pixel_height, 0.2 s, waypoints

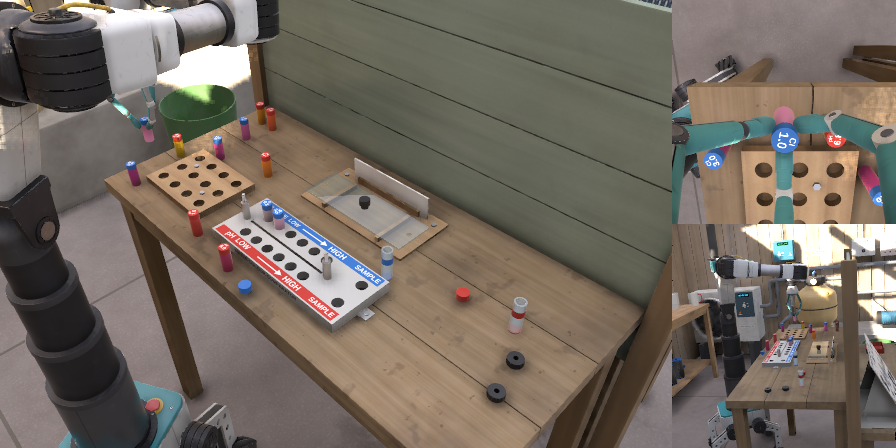R -474 706 1245, 0 100 0, 97 0 22, 16, tips 0 -15 199, 13 8 199, -12 7 199. Base. Camera 814, -2 64 77, 100 4 0

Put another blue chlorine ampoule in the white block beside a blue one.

R140100169500500500485t500513496i483490494m517490494 B500500500
